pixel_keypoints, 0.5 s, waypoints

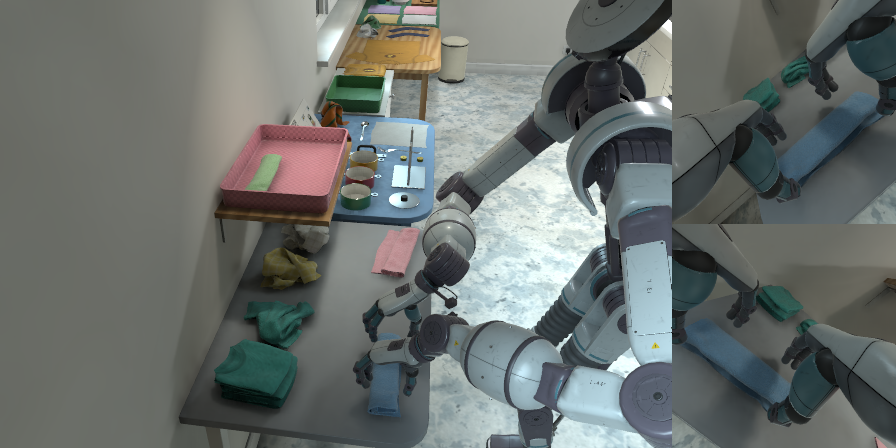R 150 290 1507, -3 82 57, -100 -3 -2, 77, tips 21 9 153, 30 107 155, 6 107 154. L 124 382 1376, -2 83 55, 94 21 -27, 77, tips 21 -9 154, 30 -107 155, 6 -107 154. Base. Camera 1892, -1 -83 -56

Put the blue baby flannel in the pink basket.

R558620508574670508534669507t500497500i500503500m500503500 L554690508571752507529733508t500503500i500497500m500497500 B500500500
